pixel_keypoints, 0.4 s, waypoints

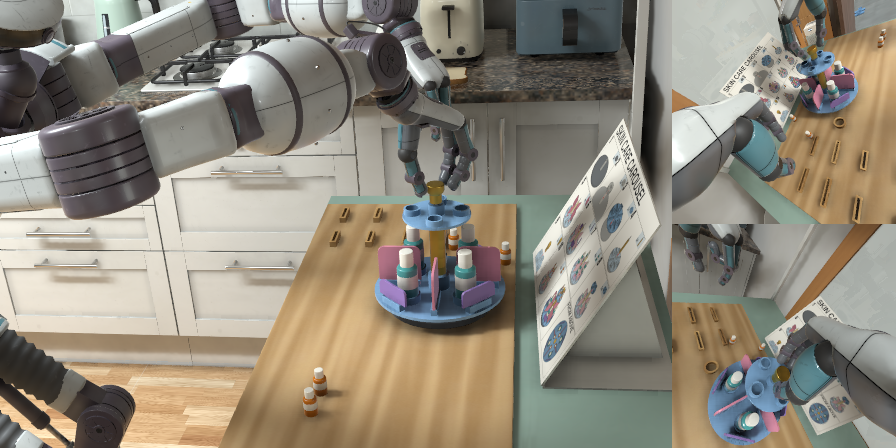R 159 -70 1499, 9 90 43, 88 -28 40, 33, tips 21 31 153, 34 85 155, 9 85 154. L 172 -184 1777, 9 90 42, -57 -30 76, 19, tips 22 -30 153, 23 -86 155, 9 -54 93. Base. Camera 821, -8 -90 -42

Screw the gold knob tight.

R595330500585441501610430500t500500500i499499500m500499500 L586264500t500500500i500499500m500500500 B500500500
